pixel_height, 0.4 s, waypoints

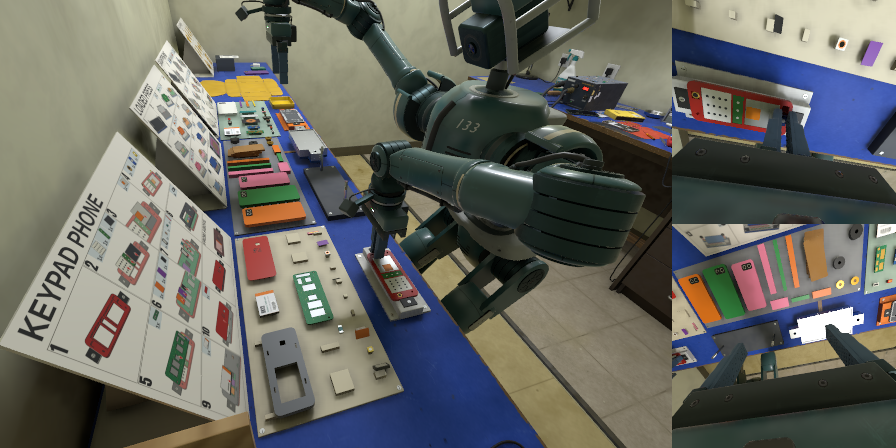R -141 200 945, 0 100 0, -30 0 95, 110. L 112 446 521, 1 100 0, -31 0 95, 8. Base. Camera 480, 3 59 81, 100 -5 0

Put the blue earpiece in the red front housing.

L377249034500500500505
